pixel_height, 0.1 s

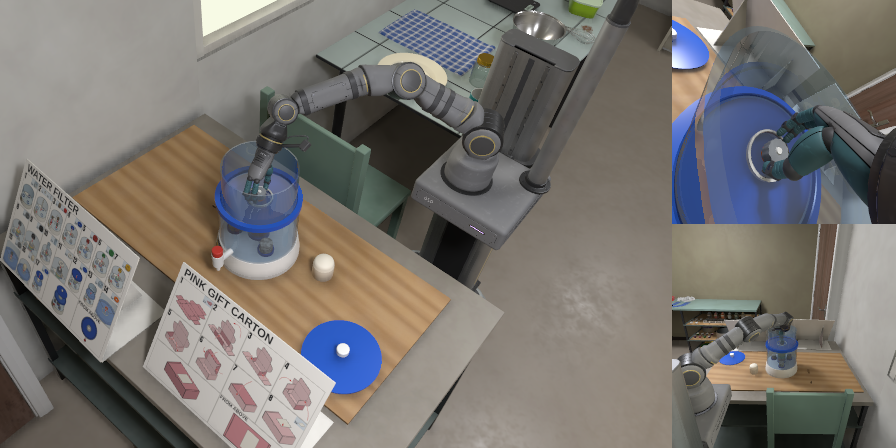R -68 1086 1035, 0 100 1, -52 1 -85, 40, tips 13 13 104, 20 66 105, 5 66 106. Base. Camera 1317, 9 75 66, 99 -11 0

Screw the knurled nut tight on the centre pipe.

R258191230499487500501t500500500i500500500m500500500 B500500500
